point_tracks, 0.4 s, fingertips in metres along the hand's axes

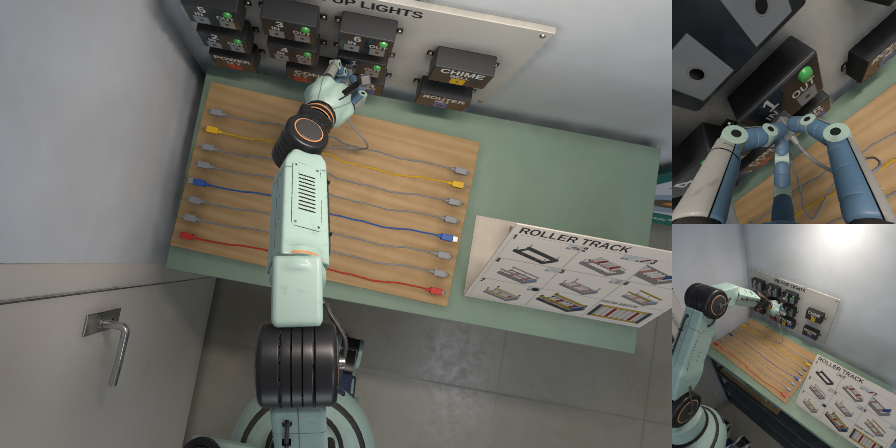R 19 -287 961, 31 -64 70, 18 76 62, 6, tips 0 -5 142, 13 6 145, -13 4 146. Base. Camera 2015, 2 -8 -100
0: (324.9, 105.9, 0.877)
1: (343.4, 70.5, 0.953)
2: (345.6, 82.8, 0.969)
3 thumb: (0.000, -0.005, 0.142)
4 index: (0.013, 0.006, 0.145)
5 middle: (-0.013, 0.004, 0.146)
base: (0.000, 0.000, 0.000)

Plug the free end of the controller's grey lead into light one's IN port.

0: (321.8, 112.5, 0.868)
1: (340.2, 73.6, 0.941)
2: (343.5, 91.2, 0.963)
3 thumb: (0.000, -0.010, 0.143)
4 index: (0.017, 0.008, 0.145)
5 middle: (-0.018, 0.007, 0.146)
